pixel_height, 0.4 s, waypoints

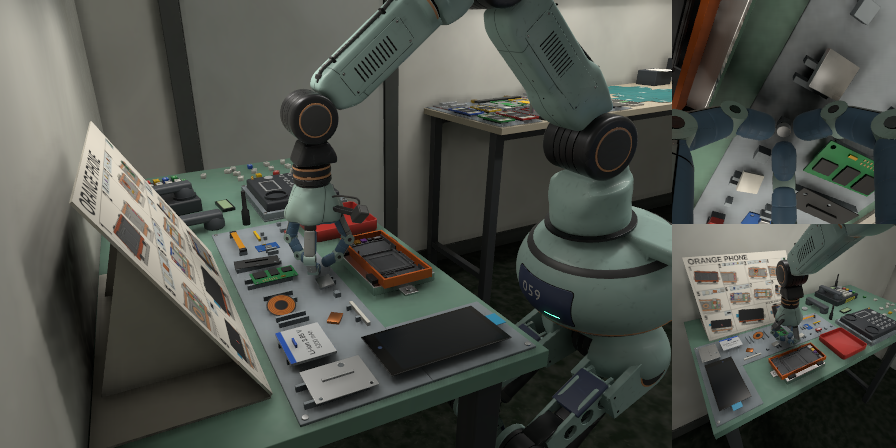R -47 384 741, 0 100 0, -92 0 -38, 15, tips 0 -16 133, 14 8 132, -13 8 132. Base. Camera 394, -2 38 92, 100 4 0

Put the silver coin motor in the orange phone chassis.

R316266010500500500485t500509500i494496500m506496500 B500500500
